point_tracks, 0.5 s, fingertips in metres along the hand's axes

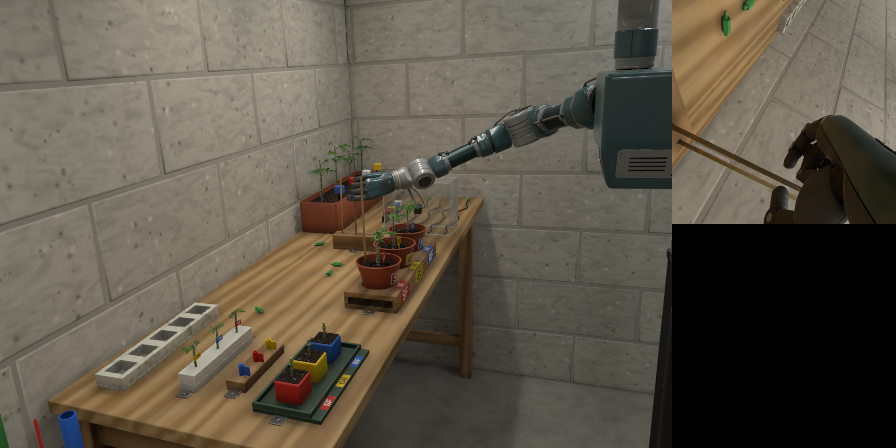R 45 -86 1687, -81 11 57, -53 26 -81, 10, tips 18 29 106, 18 64 107, 7 44 74, -10 40 66, -21 39 59. Base. Camera 549, -6 -96 -27
0: (383.8, 188.8, 1.618)
1: (352.2, 193.6, 1.699)
2: (347.1, 195.8, 1.674)
3 thumb: (0.018, 0.029, 0.106)
4 index: (0.018, 0.064, 0.107)
5 middle: (0.007, 0.044, 0.074)
6 ring: (-0.010, 0.040, 0.066)
7 little: (-0.021, 0.039, 0.059)
base: (0.000, 0.000, 0.000)

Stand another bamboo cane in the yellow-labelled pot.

0: (383.7, 188.8, 1.618)
1: (351.4, 194.0, 1.695)
2: (347.9, 195.5, 1.678)
3 thumb: (0.018, 0.034, 0.106)
4 index: (0.019, 0.056, 0.108)
7 little: (-0.021, 0.040, 0.060)
